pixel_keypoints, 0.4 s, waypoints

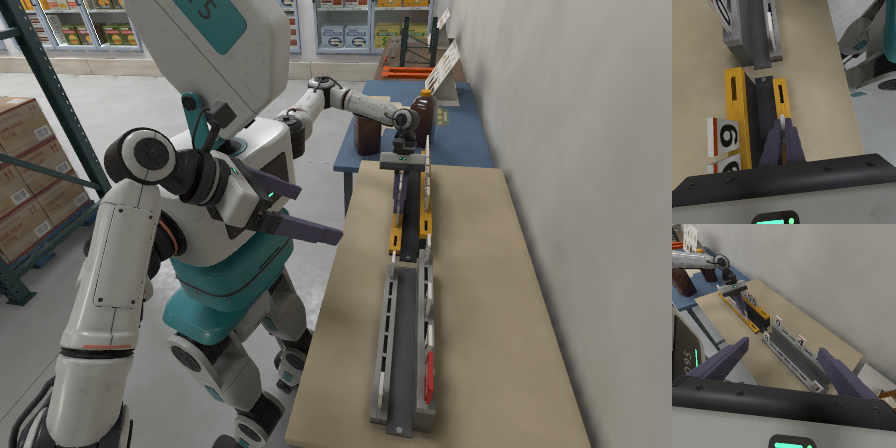R -40 -19 589, 69 20 69, 51 54 -67, 128. L 188 -44 1098, -5 97 24, -98 -9 17, 6. Base. Camera 734, -3 -78 -62

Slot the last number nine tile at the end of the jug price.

R411452500 L564422506558480505563481507 B500500500
